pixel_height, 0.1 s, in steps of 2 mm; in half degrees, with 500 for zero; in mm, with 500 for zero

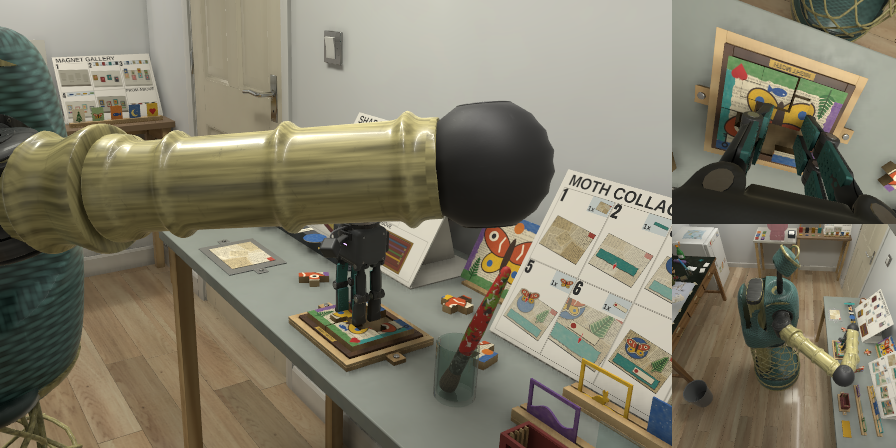R 41 510 1058, 0 100 0, -53 0 85, 38. Camera 1355, 0 33 95, 100 -1 0

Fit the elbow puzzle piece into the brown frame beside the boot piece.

R355306422500500500494
